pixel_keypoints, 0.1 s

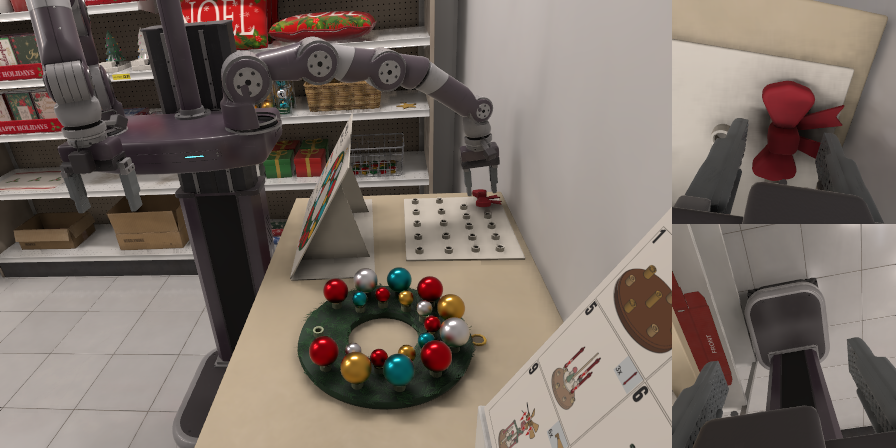R -427 -38 918, 8 88 46, -99 3 11, 94. L 397 -96 1332, 19 88 44, 98 -12 -19, 55. Base. Camera 616, -8 -88 -46

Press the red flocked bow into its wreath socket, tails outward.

R254377500 L640391505656451505629456505 B500500500
